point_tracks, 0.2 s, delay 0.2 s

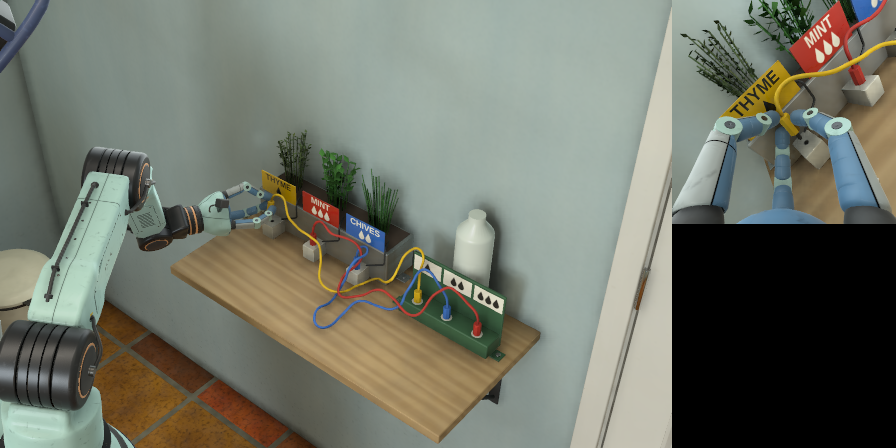R -148 -43 2020, 92 -21 32, 11 95 30, 13, tips 0 -14 145, 14 9 146, -12 5 144. Base. Camera 1290, 0 -79 -62
0: (212.3, 214.7, 1.982)
1: (265.1, 195.8, 2.015)
2: (267.2, 210.4, 2.025)
3: (0.000, -0.014, 0.145)
4: (0.014, 0.009, 0.146)
5: (-0.012, 0.005, 0.144)
base: (0.000, 0.000, 0.000)

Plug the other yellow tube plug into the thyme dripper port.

0: (213.6, 215.7, 1.986)
1: (266.6, 198.8, 2.020)
2: (268.0, 207.6, 2.026)
3: (0.000, -0.008, 0.142)
4: (0.003, 0.000, 0.140)
5: (-0.005, 0.005, 0.141)
